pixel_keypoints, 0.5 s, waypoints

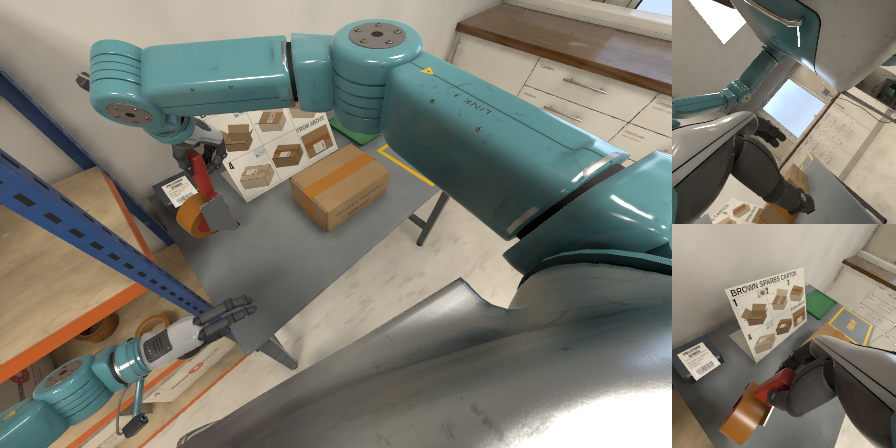R -278 -114 497, -42 55 72, 51 -52 69, 17, tips 17 31 124, 22 62 125, 4 63 124. L -189 182 464, 58 -2 82, -63 63 46, 86, tips 15 4 124, 21 -97 125, 4 -98 125. Base. Head -29 55. Camera 645, 0 -58 -82

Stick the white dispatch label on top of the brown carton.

R379381579368442585377435561t503532486i498481492m501488496 L327683499389659497411623503t500500500i500500500m499500500 E500500
